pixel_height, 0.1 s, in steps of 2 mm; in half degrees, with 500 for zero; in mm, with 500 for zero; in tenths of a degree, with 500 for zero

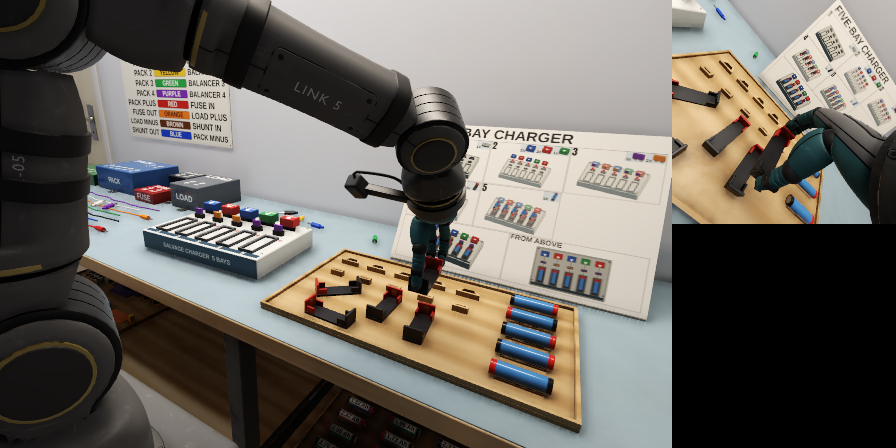R 128 215 453, 0 100 0, 49 0 87, 69, tips 13 -1 105, 18 81 106, 3 81 105. Base. Camera 1130, 1 32 95, 100 -3 0

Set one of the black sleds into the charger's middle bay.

R385243463500499500486t501517501i500490502m500493500 B500500500
